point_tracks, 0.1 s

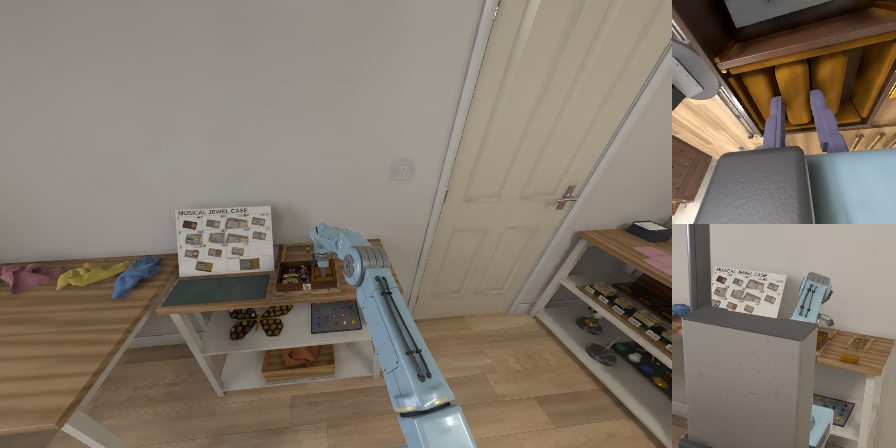R -53 209 955, 0 86 51, -10 -51 86, 26. Base. Camera 1534, 0 -85 -52
0: (321.7, 249.4, 0.894)
1: (322.9, 275.8, 0.936)
2: (322.3, 268.2, 0.975)
base: (0.000, 0.000, 0.000)

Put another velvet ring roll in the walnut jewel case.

0: (321.5, 248.7, 0.898)
1: (322.7, 274.2, 0.943)
2: (322.2, 268.1, 0.976)
